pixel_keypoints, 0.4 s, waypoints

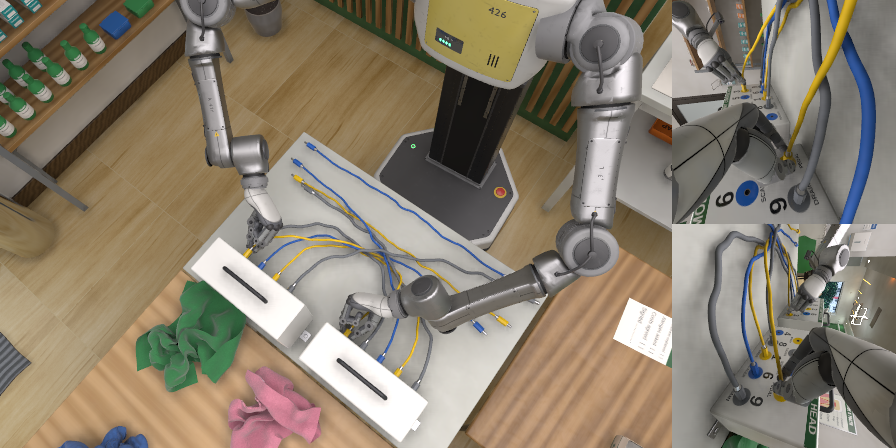R -204 54 1223, -46 82 35, 78 56 -27, 0, tips 17 42 134, 17 59 136, 7 48 69, -11 46 62. L 29 260 1194, -47 81 35, 78 57 -28, 3, tips 16 -37 133, 17 -64 134, 7 -49 68, -11 -47 60. Base. Camera 1252, -8 -35 -93

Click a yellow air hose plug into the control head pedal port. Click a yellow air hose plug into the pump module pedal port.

R445453492419508495428518492t498490501i499512499m500498511r500497510 L543586491524650490513639492t500502500i501498500m500500500r500499499 B500500500
